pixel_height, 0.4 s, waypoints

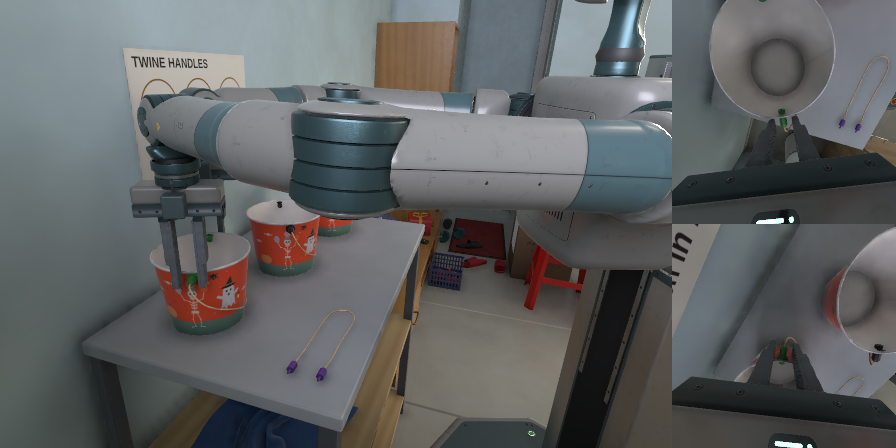R -262 332 819, 0 100 -1, 99 0 11, 30. L -237 331 604, 0 100 0, 99 0 11, 30. Base. Camera 470, 1 35 94, 100 -2 0

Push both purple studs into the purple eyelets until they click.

R210227147 L188274148500500500500
